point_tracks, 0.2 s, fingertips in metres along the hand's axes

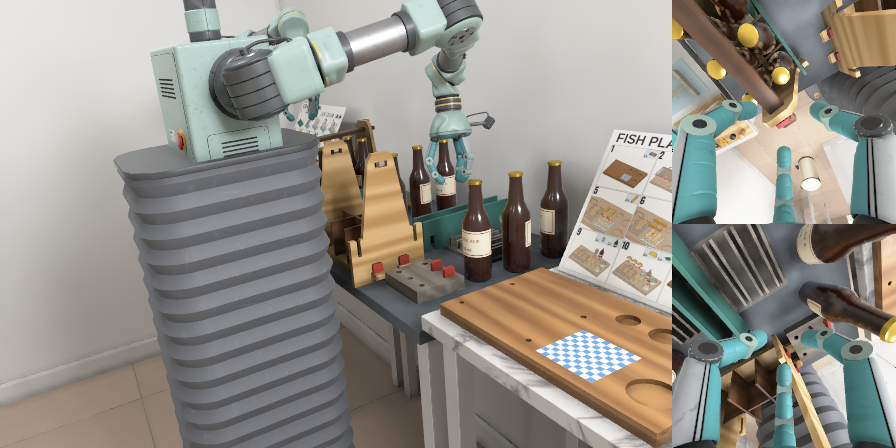R 274 -109 1283, 11 99 9, -53 13 -84, 42, tips 0 -29 147, 25 14 147, -25 15 147. L -85 -306 1551, 13 95 29, 44 21 -87, 63, tips 0 39 147, 34 -20 147, -34 -20 147. Base. Camera 538, -11 -94 -31
0: (448.8, 123.5, 1.272)
1: (457.9, 174.9, 1.309)
2: (448.6, 176.5, 1.257)
3 thumb: (0.000, -0.029, 0.147)
4 index: (0.025, 0.014, 0.147)
5 middle: (-0.025, 0.015, 0.147)
10: (298.3, 69.4, 1.516)
11: (310.5, 114.1, 1.515)
12: (298.9, 113.0, 1.587)
13 thumb: (0.000, 0.039, 0.147)
14 index: (0.034, -0.020, 0.147)
15 middle: (-0.034, -0.020, 0.147)
base: (0.000, 0.000, 0.000)

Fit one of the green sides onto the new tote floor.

0: (450.4, 124.9, 1.282)
1: (461.6, 175.5, 1.318)
2: (447.6, 178.0, 1.274)
13 thumb: (0.000, 0.040, 0.146)
14 index: (0.035, -0.020, 0.147)
15 middle: (-0.035, -0.020, 0.147)
